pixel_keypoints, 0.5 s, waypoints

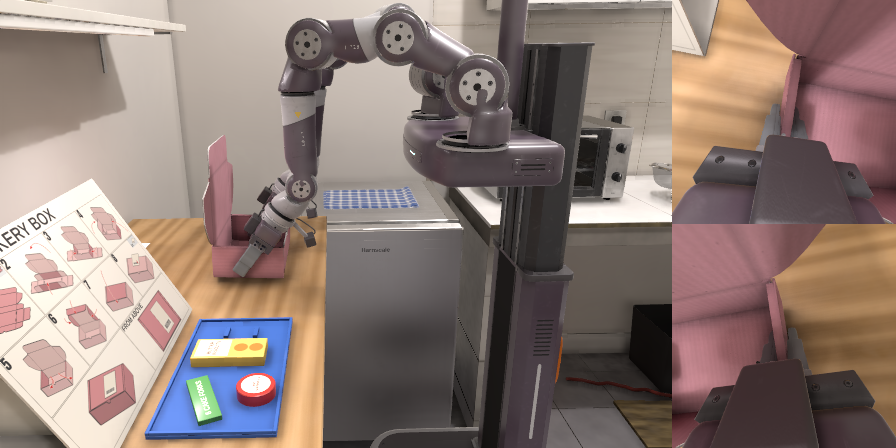R -207 21 1337, -60 77 25, -2 -32 95, 13. L -202 92 1122, -59 77 24, -2 -31 95, 13. Base. Camera 1378, -1 -95 -32

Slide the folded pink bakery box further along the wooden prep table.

R443458499417515503417510497 L435500498405561496404568501 B500500500
